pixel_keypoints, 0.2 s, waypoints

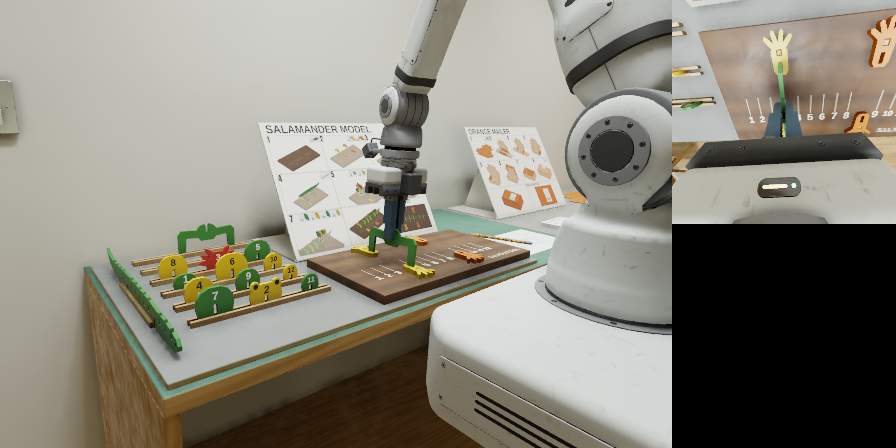R 104 16 813, -6 97 21, 79 -8 61, 4. Base. Camera 293, 2 -97 -24

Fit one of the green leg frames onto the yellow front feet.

R558417496550515501558513497 B500500500
